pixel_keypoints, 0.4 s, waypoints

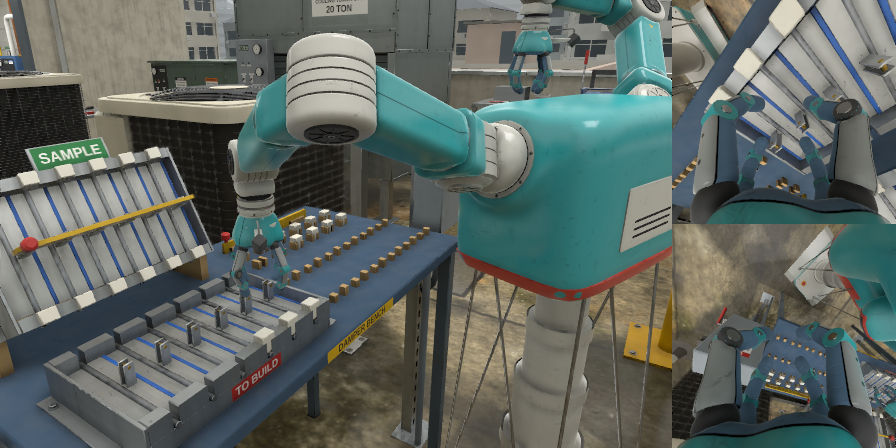R 455 -323 1152, 1 94 34, -82 20 -54, 40, tips 0 -27 123, 26 0 123, 0 26 123, -26 0 123. L -130 100 838, 0 94 34, -56 29 -78, 59, tips 0 37 123, 36 0 123, 0 -36 123, -36 0 123. Base. Camera 488, -1 -94 -34

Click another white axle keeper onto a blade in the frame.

R696216500698295502680297498t500500500i500500500m500500500r500500500 L420452656409548652437527646t500500500i501500500m500500499r500500500 B500500500
